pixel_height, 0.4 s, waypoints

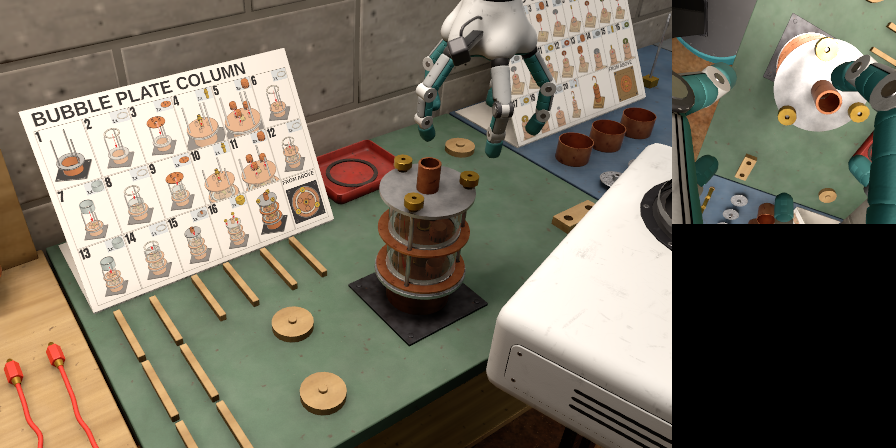R 171 369 709, 0 100 0, -12 0 99, 116, tips 0 -67 147, 63 -21 147, 38 53 147, -39 54 147, -63 -21 147. Base. Camera 679, 0 60 80, 100 0 0

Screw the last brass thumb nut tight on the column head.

R501108314500416500534t500482500i518495500m511515500r489515500l482494500
